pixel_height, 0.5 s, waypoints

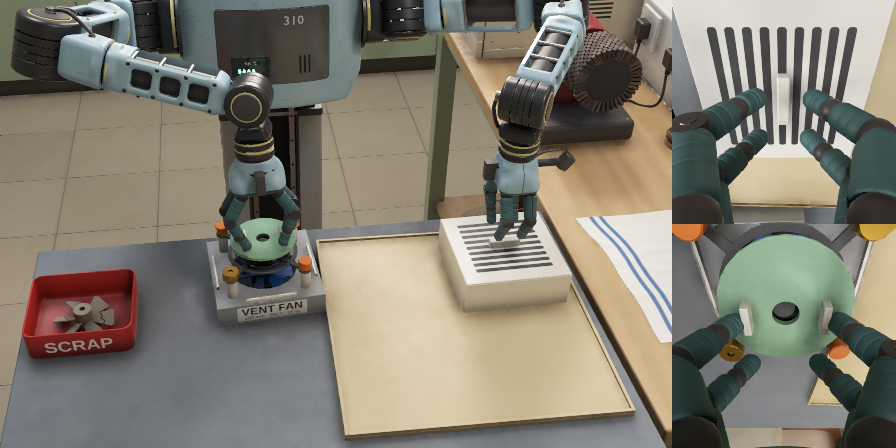R -110 856 1090, 6 98 -18, 98 -2 21, 60, tips 18 -36 131, 19 40 131, -19 29 130, -19 -28 130. L 276 864 1133, 0 100 0, 14 0 -99, 26, tips 18 21 131, 19 -21 131, -19 -21 131, -19 21 131. Base. Camera 977, 0 61 79, 100 0 0

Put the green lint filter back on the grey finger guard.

R262244101500500500485t500505500i500492500m500502500r500498500 L506222113500500500501t500500500i500500500m500500500r500500500 B500500500
